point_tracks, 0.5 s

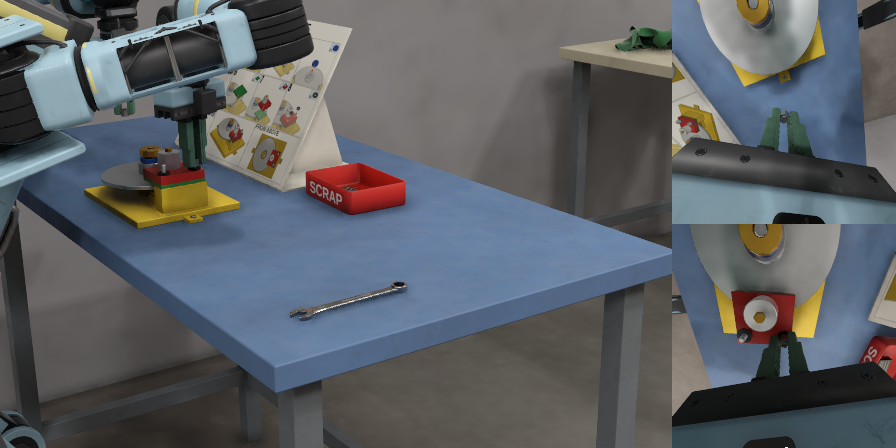R -226 -106 1772, 3 95 31, 65 -26 72, 12. L -371 -205 1944, 2 95 31, -100 1 2, 12. Base. Camera 533, -2 -95 -31
0: (188.1, 82.4, 1.734)
1: (185.8, 158.8, 1.760)
2: (200.6, 154.6, 1.783)
10: (118.0, 37.5, 1.908)
11: (114.4, 106.3, 1.945)
12: (132.6, 106.0, 1.944)
base: (0.000, 0.000, 0.000)

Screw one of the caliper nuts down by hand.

0: (188.2, 82.4, 1.734)
1: (187.0, 160.0, 1.753)
2: (199.2, 153.4, 1.790)
10: (117.9, 37.6, 1.908)
11: (117.7, 106.4, 1.945)
12: (129.1, 106.2, 1.944)
